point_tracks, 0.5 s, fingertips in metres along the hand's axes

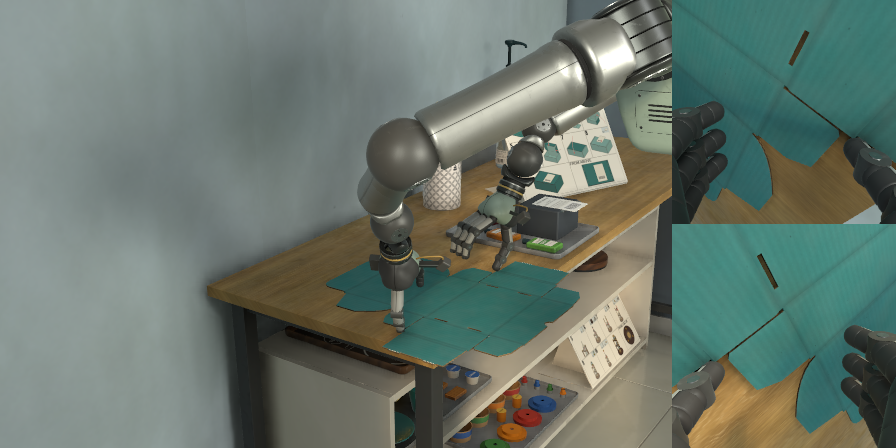R 316 71 1869, -41 91 8, -80 -32 -51, 93, tips 0 -57 145, 23 54 147, 0 54 147, -23 54 147. L 134 152 1657, 15 67 73, -20 74 -64, 93, tips 0 57 144, 23 -54 147, 0 -54 147, -23 -54 147. Base. Camera 1473, -4 -95 -32
0: (501.7, 205.8, 1.860)
1: (496.5, 262.9, 1.898)
2: (459.8, 247.6, 1.840)
3 thumb: (0.000, -0.057, 0.145)
4 index: (0.023, 0.054, 0.147)
5 middle: (0.000, 0.054, 0.147)
6 ring: (-0.023, 0.054, 0.147)
10: (397.3, 261.6, 1.570)
11: (398.9, 324.2, 1.621)
12: (407.6, 277.9, 1.693)
13 thumb: (0.000, 0.057, 0.144)
14 index: (0.023, -0.054, 0.147)
15 middle: (0.000, -0.054, 0.147)
16 ring: (-0.023, -0.054, 0.147)
base: (0.000, 0.000, 0.000)

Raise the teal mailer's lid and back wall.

0: (500.3, 187.5, 1.850)
1: (495.2, 245.5, 1.887)
2: (458.0, 229.0, 1.830)
3 thumb: (0.000, -0.056, 0.145)
10: (393.5, 239.7, 1.561)
11: (395.8, 303.3, 1.612)
12: (404.3, 257.6, 1.684)
13 thumb: (0.000, 0.056, 0.145)
